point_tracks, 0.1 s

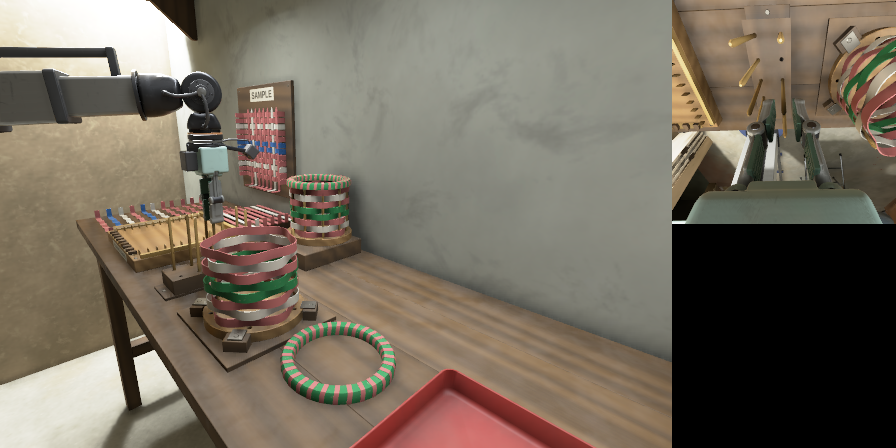R -248 -20 700, 0 96 28, 67 21 -71, 20. Base. Camera 327, 0 -96 -28
0: (206.2, 152.6, 0.667)
1: (208.1, 211.2, 0.714)
2: (216.4, 214.9, 0.686)
base: (0.000, 0.000, 0.000)

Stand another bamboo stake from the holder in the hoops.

0: (206.2, 152.4, 0.666)
1: (210.0, 211.9, 0.707)
2: (214.4, 213.8, 0.692)
